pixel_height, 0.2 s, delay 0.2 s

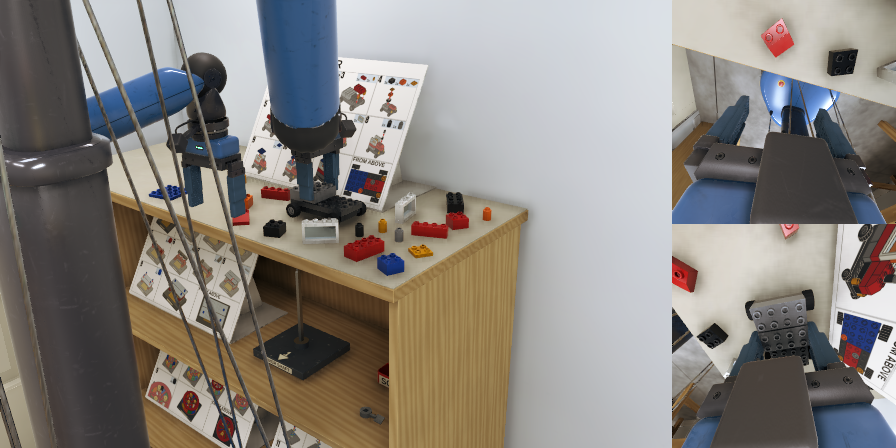R -44 405 1233, 0 100 0, 64 0 77, 62. L -222 392 1122, 0 100 0, 81 0 -59, 94. Base. Camera 458, -1 36 93, 100 3 0

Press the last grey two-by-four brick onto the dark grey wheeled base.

R319198033500500500490 L216203066500500500500 B500500500
